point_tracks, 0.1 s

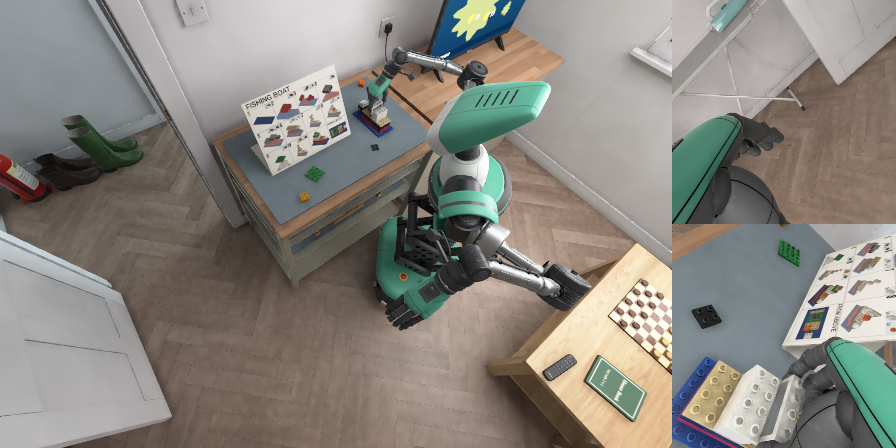R 183 -530 1358, 0 44 90, -79 55 -27, 39, tips 15 10 124, 15 83 125, 6 45 63, -10 42 56, -22 42 51. L 189 208 792, -4 47 88, 86 -43 27, 96, tips 15 12 123, 21 -106 124, 4 -106 125, -13 -107 122, -28 -104 102. Base. Camera 1054, 4 -46 -88
0: (378.9, 83.3, 1.250)
1: (380.3, 103.1, 1.365)
2: (370.5, 108.9, 1.350)
3: (0.015, 0.010, 0.124)
4: (0.015, 0.083, 0.125)
5: (0.006, 0.045, 0.063)
6: (-0.010, 0.042, 0.056)
7: (-0.022, 0.042, 0.051)
10: (420.1, 289.3, 0.686)
11: (423.9, 291.0, 0.807)
12: (388.9, 313.0, 0.776)
13: (0.015, 0.012, 0.123)
14: (0.021, -0.106, 0.124)
15: (0.004, -0.106, 0.125)
16: (-0.013, -0.107, 0.122)
17: (-0.028, -0.104, 0.102)
base: (0.000, 0.000, 0.000)

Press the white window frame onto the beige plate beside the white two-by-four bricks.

0: (378.8, 85.6, 1.257)
1: (379.0, 105.8, 1.371)
2: (371.8, 110.1, 1.360)
3: (0.016, 0.031, 0.121)
4: (0.017, 0.061, 0.122)
6: (-0.010, 0.042, 0.057)
7: (-0.021, 0.041, 0.052)
10: (419.9, 289.5, 0.686)
11: (423.7, 291.1, 0.807)
12: (388.7, 313.1, 0.776)
